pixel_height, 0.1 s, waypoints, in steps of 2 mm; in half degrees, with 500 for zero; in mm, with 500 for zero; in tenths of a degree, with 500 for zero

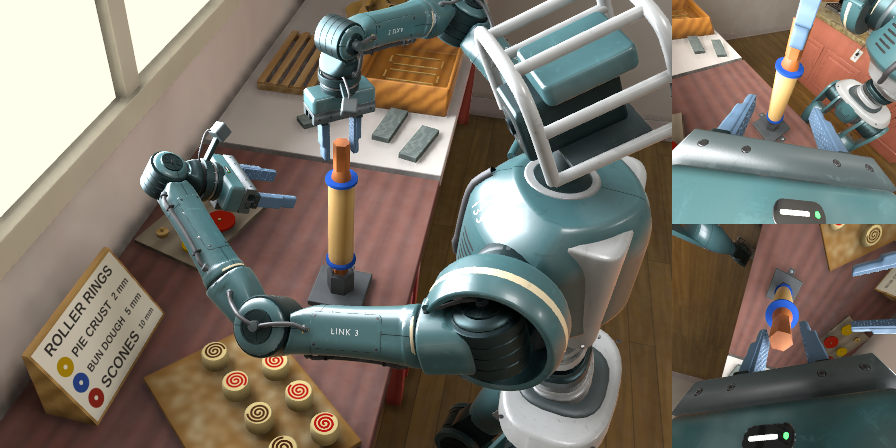R 7 723 1056, 1 100 1, -92 1 -40, 43. L -99 771 1005, 81 43 41, 45 -1 -89, 75. Base. Camera 1917, 0 65 76, 100 0 0

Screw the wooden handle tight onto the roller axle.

R339147597500504500471 L277187573 B500500500
